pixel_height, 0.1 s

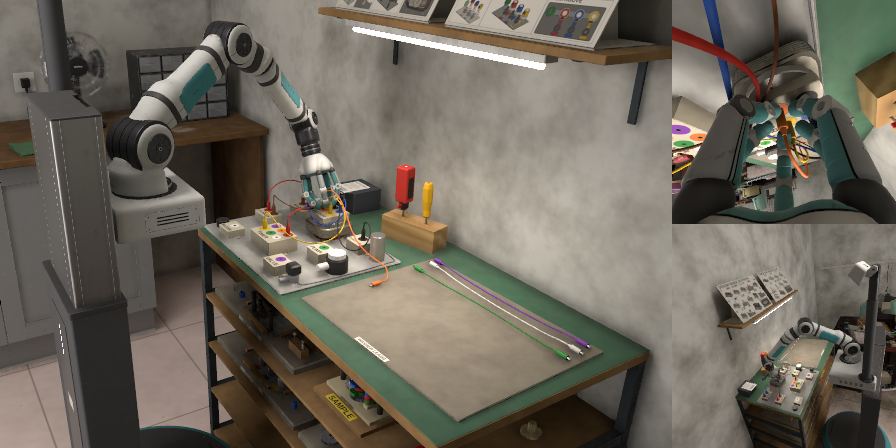R -16 714 1888, 27 91 -32, 66 -42 -63, 25, tips 0 -19 146, 21 -7 146, 13 18 146, -12 16 147, -21 -7 146. Base. Camera 817, 1 38 92, 100 -2 0

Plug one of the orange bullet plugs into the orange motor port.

R322201108500500500507t500495503i501500501m502504501r499501500l500500501 B500500500
